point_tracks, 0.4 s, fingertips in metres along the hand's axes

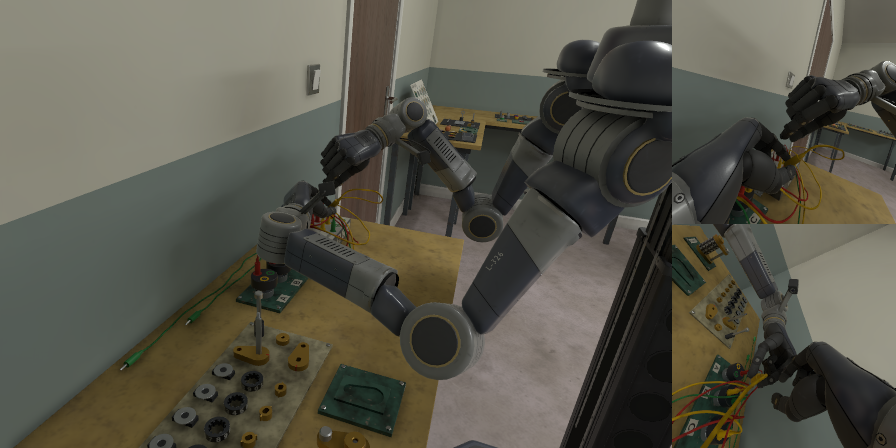R -14 -82 933, -64 70 32, -43 2 -90, 8, tips 15 30 124, 15 63 125, 6 44 74, -10 40 66, -22 39 60. L -16 -37 926, 57 17 80, 46 75 -49, 0, tips 16 -36 124, 16 -57 125, 7 -45 63, -10 -43 56, -22 -42 51. Base. Camera 1333, 6 -91 -40
0: (366.1, 141.6, 0.894)
1: (331.5, 184.8, 0.945)
2: (325.7, 184.0, 0.920)
3 thumb: (0.015, 0.030, 0.124)
4 index: (0.015, 0.063, 0.125)
5 middle: (0.006, 0.044, 0.074)
6 ring: (-0.010, 0.040, 0.066)
7 little: (-0.022, 0.039, 0.060)
10: (290.3, 192.4, 0.830)
11: (329.5, 209.0, 0.922)
12: (325.3, 202.0, 0.931)
13 thumb: (0.016, -0.036, 0.124)
14 index: (0.016, -0.057, 0.125)
15 middle: (0.007, -0.045, 0.063)
16 ring: (-0.010, -0.043, 0.056)
17 little: (-0.022, -0.042, 0.051)
base: (0.000, 0.000, 0.000)

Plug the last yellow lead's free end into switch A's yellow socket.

0: (367.4, 141.0, 0.897)
1: (332.8, 184.1, 0.948)
2: (327.0, 183.3, 0.923)
7 little: (-0.021, 0.039, 0.060)
10: (292.2, 190.8, 0.833)
11: (331.1, 207.7, 0.925)
12: (326.8, 200.9, 0.935)
13 thumb: (0.018, -0.047, 0.120)
14 index: (0.018, -0.047, 0.122)
17 little: (-0.021, -0.042, 0.051)
base: (-0.001, -0.002, 0.000)
